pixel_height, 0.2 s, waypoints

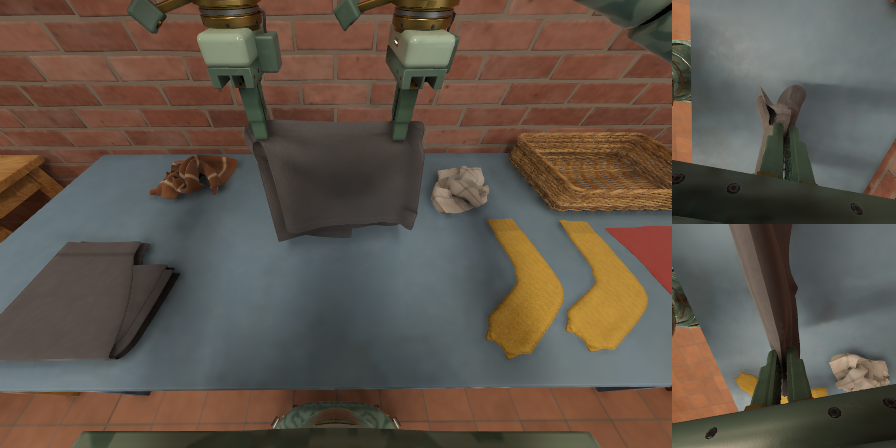R 97 171 337, 1 100 -1, -2 1 100, 8. L -115 170 335, 0 100 -1, 0 1 100, 4. Base. Head 0 50. Camera 505, 0 77 64, 100 0 0

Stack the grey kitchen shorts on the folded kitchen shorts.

R397127334500500500497 L260127336500500500501 B499545500 E500500
